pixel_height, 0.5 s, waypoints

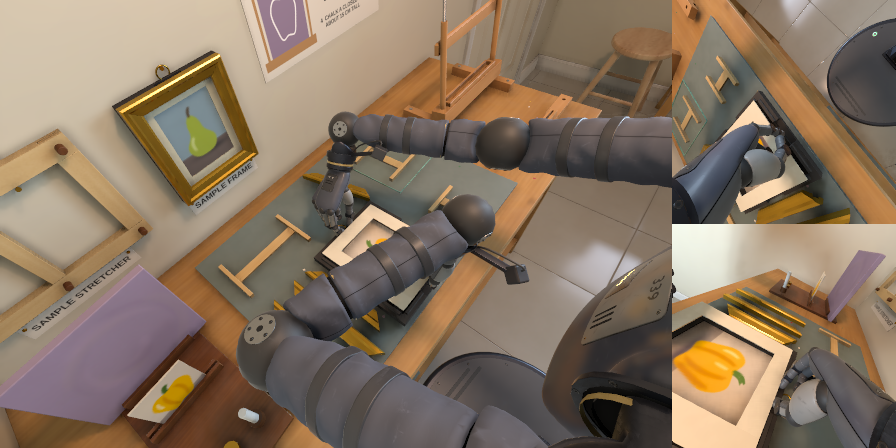R -52 652 472, 19 97 -16, -64 0 -76, 6, tips 14 32 124, 15 62 125, 7 44 73, -10 41 65, -22 39 58. L 88 617 285, -55 77 -32, -42 -59 -69, 0, tips 33 -78 95, 27 -111 122, 6 -40 64, -10 -37 59, -22 -38 55. Base. Camera 691, -9 80 59, 99 11 0

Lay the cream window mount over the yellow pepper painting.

R343226033500499500499t501500500i500500500m500500500r500500500l500500500 L417289069500498501500t500500500i500501499m500500500r500500501l501501501 B500500501
